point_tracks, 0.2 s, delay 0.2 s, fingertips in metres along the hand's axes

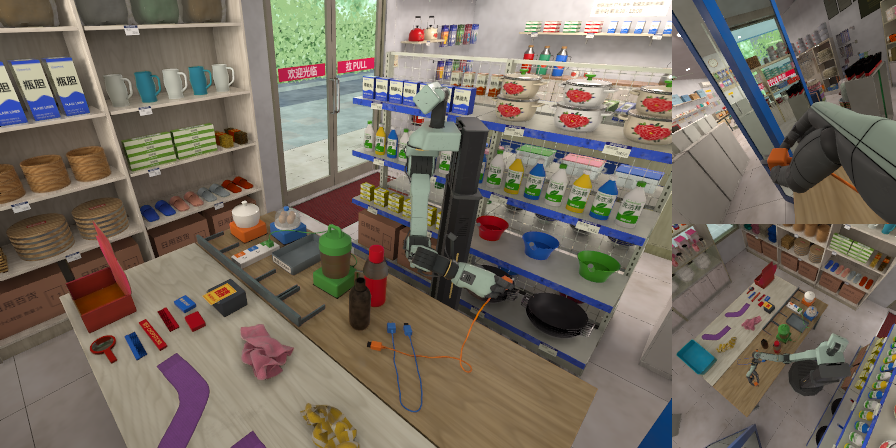R 536 188 1167, 86 24 45, 38 31 -87, 15, tips 19 32 149, 21 77 150, 8 54 75, -13 52 67. Base. Camera 1043, -1 -87 -49
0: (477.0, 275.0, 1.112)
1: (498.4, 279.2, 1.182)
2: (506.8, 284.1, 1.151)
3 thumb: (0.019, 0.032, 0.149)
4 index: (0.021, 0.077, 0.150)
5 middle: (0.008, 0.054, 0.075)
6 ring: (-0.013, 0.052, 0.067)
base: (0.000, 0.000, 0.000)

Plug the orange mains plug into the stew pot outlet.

0: (487.0, 253.7, 1.057)
1: (512.2, 258.9, 1.117)
2: (517.4, 261.9, 1.099)
3 thumb: (0.022, 0.059, 0.140)
4 index: (0.025, 0.053, 0.142)
5 middle: (0.008, 0.054, 0.076)
